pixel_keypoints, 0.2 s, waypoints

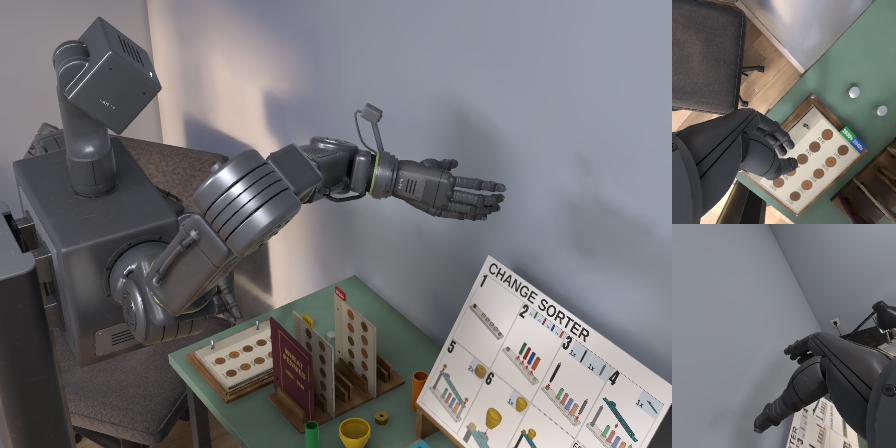R 191 -64 1546, 81 -8 58, 55 42 -72, 81, tips 13 -10 103, 18 89 104, 3 90 105, -11 90 102, -24 88 86. L -200 179 2234, 52 80 -30, 16 -44 -88, 10, tips 12 -28 104, 20 -51 105, 5 -51 106, -9 -34 55, -18 -33 50. Base. Camera 2208, -2 -83 -56

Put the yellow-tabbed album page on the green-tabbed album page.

R569436500 L372561500401620492403632494t500501500i500499500m500498500r500500499l500500500 B500500500
